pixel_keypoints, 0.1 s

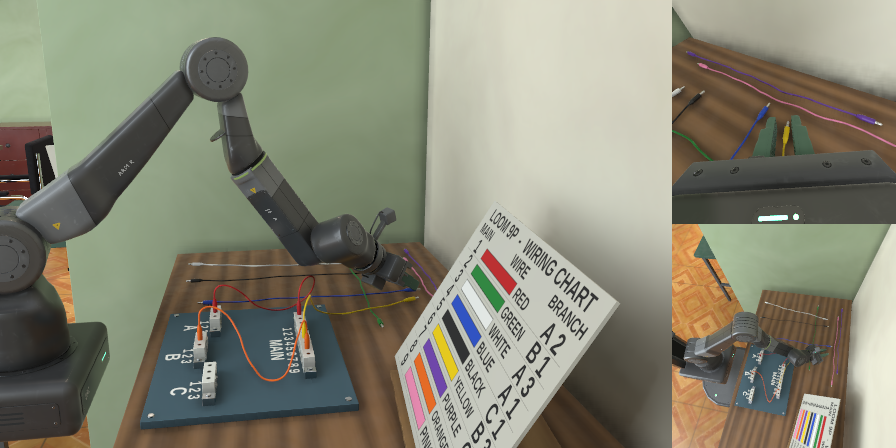R 146 119 1275, 63 41 66, 65 18 -73, 19. Base. Camera 479, -1 -97 -25

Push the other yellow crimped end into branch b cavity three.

R536556502 B500500500
